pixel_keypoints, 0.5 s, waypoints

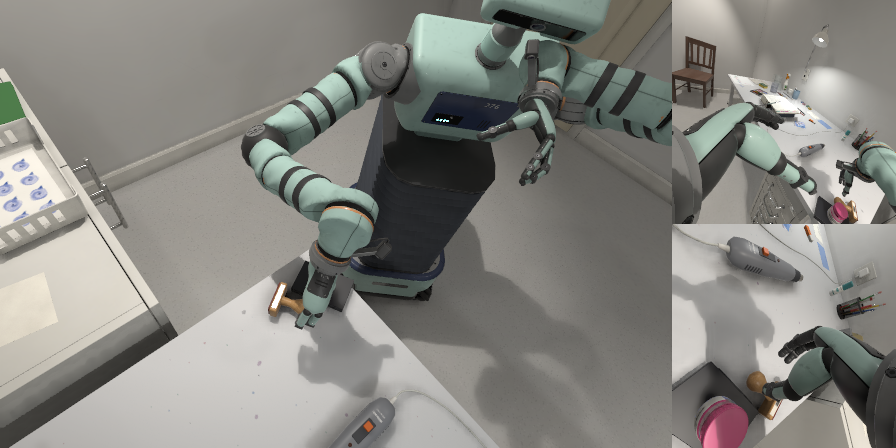R -43 140 684, -23 34 91, -33 85 -40, 42, tips 12 12 105, 18 67 105, 4 67 105. L 268 -109 617, -83 56 -1, -50 -73 47, 81, tips 13 10 103, 18 -89 104, 3 -89 105. Camera 719, 13 -57 -81

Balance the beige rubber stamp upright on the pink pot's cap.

R486613590475599575463649578t500500500i500500500m500500500 L728334500645367500689428500
